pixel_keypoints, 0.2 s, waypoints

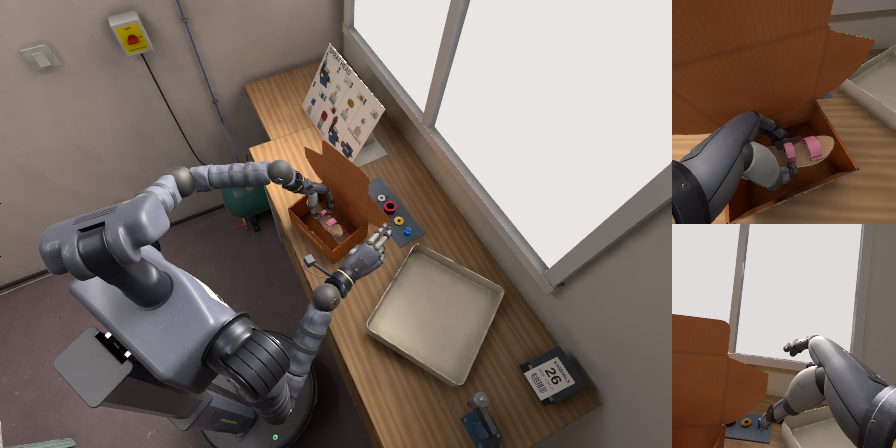R 101 41 1097, 34 -44 83, 67 -50 -54, 96, tips 15 -12 123, 23 106 124, 6 106 125, -10 40 66, -22 39 60. L -42 -36 1272, 19 83 52, -72 48 -50, 26, tips 14 -23 124, 24 -64 125, 7 -64 125, -10 -43 56, -22 -42 51. Base. Camera 1223, -2 -50 -86

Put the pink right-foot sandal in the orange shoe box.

R522552500t500500500i500500500m500500500r500500500l500501501 L479439511482490513489484507t501485497i499506498m499509497r500500500l500500500 B500500500
